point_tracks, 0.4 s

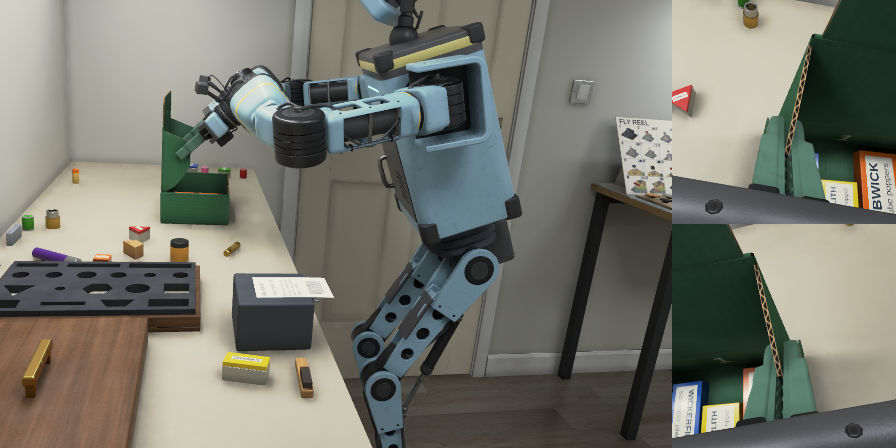R -386 -225 1593, -75 66 -1, -26 -29 92, 2. L -348 -162 1382, -78 62 11, -9 -29 95, 2. Base. Camera 434, 9 -96 -28
0: (222.0, 107.2, 1.593)
1: (187.5, 137.9, 1.582)
2: (187.1, 136.5, 1.603)
10: (222.0, 118.3, 1.369)
11: (182.6, 151.0, 1.393)
12: (181.2, 152.7, 1.372)
base: (0.000, 0.000, 0.000)

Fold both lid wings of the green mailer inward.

0: (233.4, 120.7, 1.583)
1: (192.9, 143.3, 1.582)
2: (194.1, 142.3, 1.601)
10: (234.4, 131.7, 1.409)
11: (188.6, 156.8, 1.406)
12: (189.3, 158.7, 1.388)
